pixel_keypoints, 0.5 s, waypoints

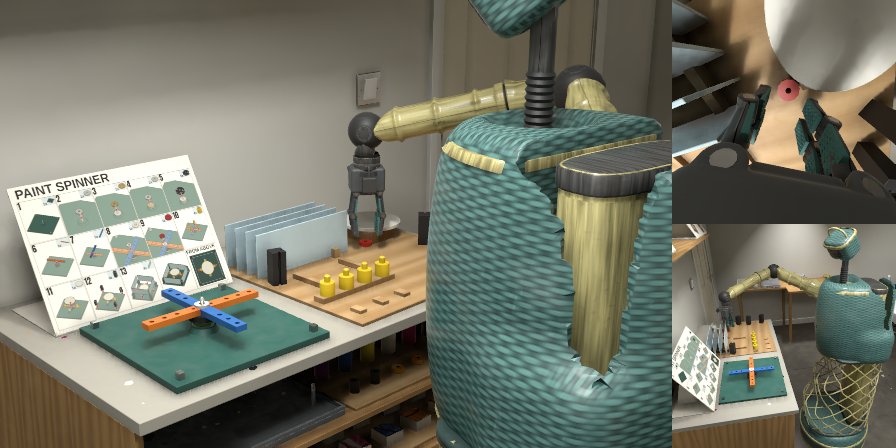R 73 5 2256, 1 96 29, 99 -4 11, 44. Base. Camera 731, -1 -96 -29

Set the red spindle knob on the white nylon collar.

R529451505 B500500500
